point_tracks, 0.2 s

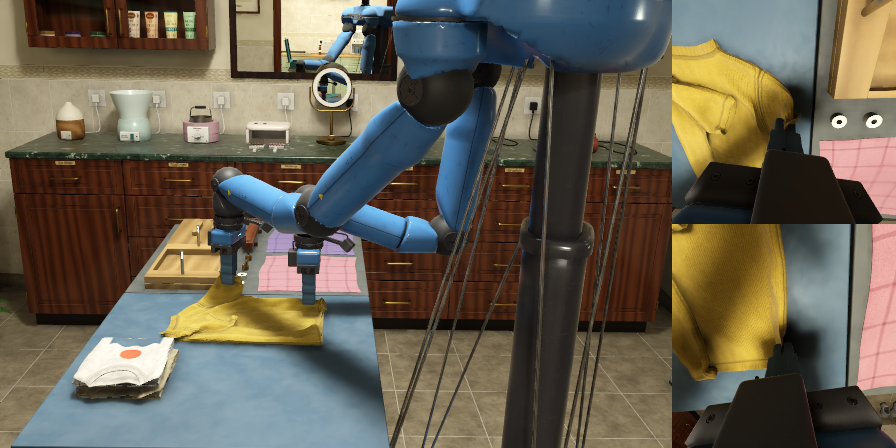R -61 168 1515, -2 97 24, 1 -24 97, 2. L -248 126 1549, -4 97 25, 22 -23 95, 3. Base. Camera 644, 2 -95 -30
0: (308.2, 246.3, 1.486)
1: (307.6, 299.0, 1.504)
2: (308.1, 295.6, 1.526)
10: (227.8, 227.3, 1.519)
11: (229.8, 275.9, 1.560)
12: (226.0, 279.0, 1.537)
base: (0.000, 0.000, 0.000)

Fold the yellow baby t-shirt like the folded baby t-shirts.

0: (308.0, 244.9, 1.474)
1: (307.5, 297.5, 1.495)
2: (308.0, 294.3, 1.515)
10: (225.3, 222.8, 1.494)
11: (227.9, 271.7, 1.538)
12: (224.4, 275.5, 1.513)
